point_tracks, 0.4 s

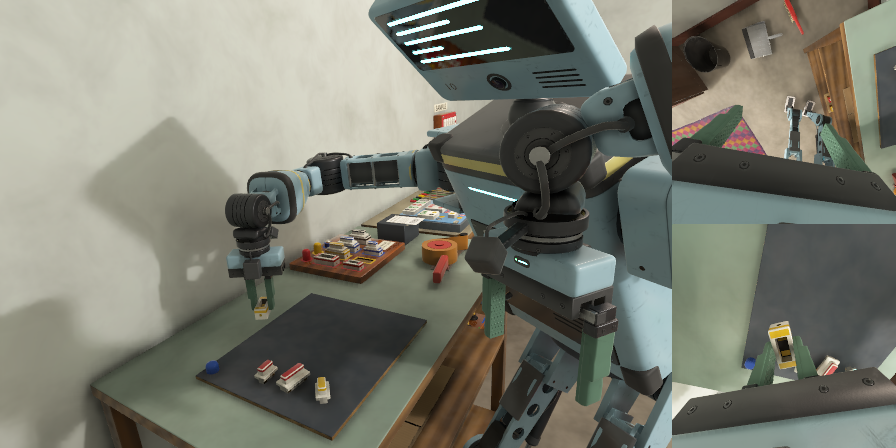R -157 171 914, 9 95 30, 99 -6 -8, 25. L 202 131 430, 8 95 30, -36 -25 90, 110. Base. Camera 539, -9 -95 -30
0: (254.0, 250.4, 0.878)
1: (251.7, 302.9, 0.916)
2: (272.2, 301.9, 0.912)
10: (542.0, 241.6, 0.394)
11: (490.5, 322.8, 0.488)
12: (592.7, 391.8, 0.371)
base: (0.000, 0.000, 0.000)

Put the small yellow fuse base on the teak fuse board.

0: (284.3, 233.6, 0.966)
1: (286.5, 282.3, 1.000)
2: (295.2, 280.9, 1.002)
10: (542.2, 241.6, 0.394)
11: (490.7, 322.9, 0.488)
12: (592.9, 391.9, 0.371)
